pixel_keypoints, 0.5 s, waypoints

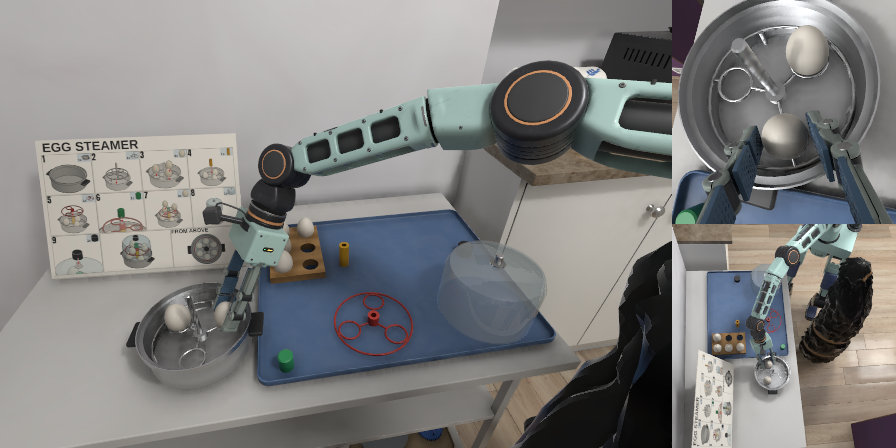R -195 155 629, -41 88 23, -52 -43 74, 48. Base. Camera 544, 0 -82 -57

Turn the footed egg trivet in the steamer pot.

R411501434389610439381575446 B500500500
